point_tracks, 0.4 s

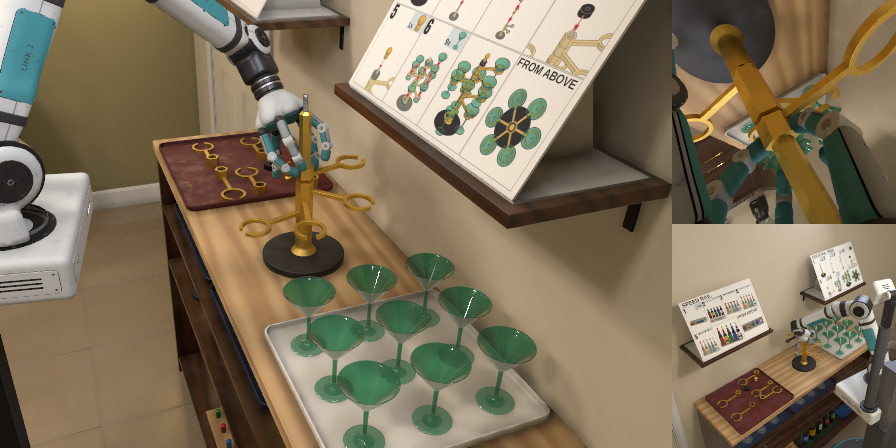R -61 -114 1260, 44 90 0, 45 -22 -87, 126, tips 0 -123 124, 21 -8 149, 26 36 146, -26 36 147, -20 -7 148. Base. Camera 1587, 4 -87 -49
0: (276.3, 107.7, 1.260)
1: (288.8, 174.4, 1.323)
2: (319.7, 151.8, 1.197)
3: (0.000, -0.123, 0.124)
4: (0.021, -0.008, 0.149)
5: (0.026, 0.036, 0.146)
6: (-0.026, 0.036, 0.147)
7: (-0.020, -0.007, 0.148)
base: (0.000, 0.000, 0.000)

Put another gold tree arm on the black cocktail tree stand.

0: (276.4, 110.6, 1.263)
1: (288.9, 176.9, 1.327)
2: (319.7, 154.8, 1.200)
4: (0.003, -0.005, 0.140)
5: (0.026, 0.036, 0.147)
6: (-0.026, 0.036, 0.146)
7: (-0.002, -0.007, 0.139)
